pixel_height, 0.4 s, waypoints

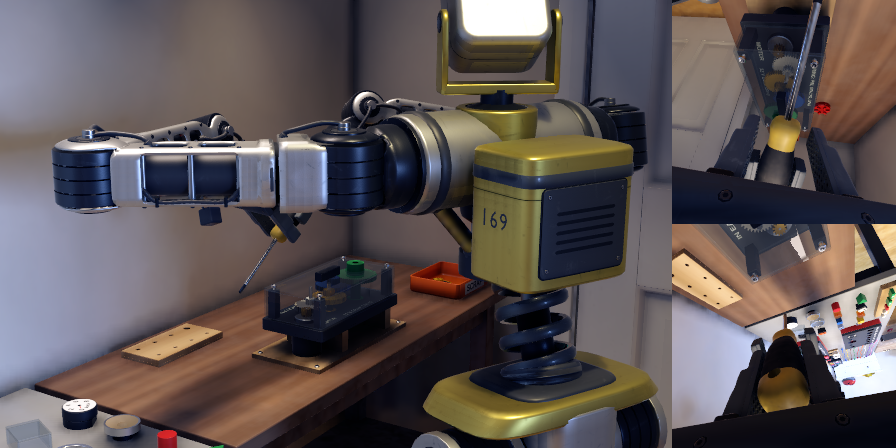R -66 364 1576, -53 69 -49, 68 0 -73, 33. L -87 387 1556, 47 76 44, -69 0 73, 46. Base. Camera 600, 0 24 97, 100 0 0

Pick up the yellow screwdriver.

R293211236500500500490 L271220230 B500500500
